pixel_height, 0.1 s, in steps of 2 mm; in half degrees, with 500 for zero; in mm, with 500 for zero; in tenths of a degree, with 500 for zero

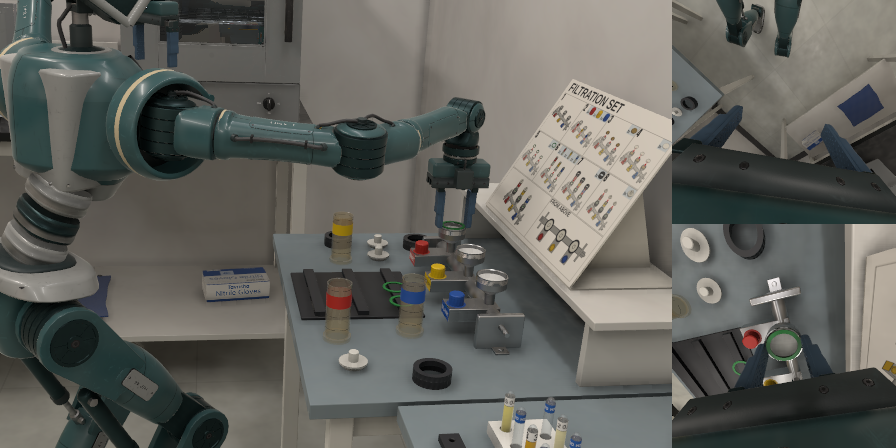R 255 515 1512, 0 100 0, 99 0 15, 47. L -375 272 1789, 0 100 0, -72 0 69, 110. Base. Camera 1391, 2 33 94, 100 -5 0

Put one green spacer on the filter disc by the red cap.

R452220438500500500504 B500500500
